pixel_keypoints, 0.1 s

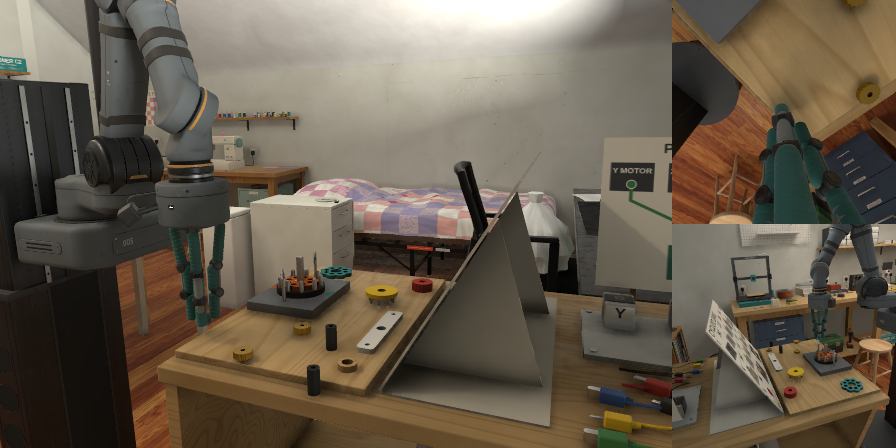R -200 132 768, 3 98 20, 94 5 -35, 22. Base. Camera 330, -2 -98 -20

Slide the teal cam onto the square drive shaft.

R367491506364604509382610502 B500500500
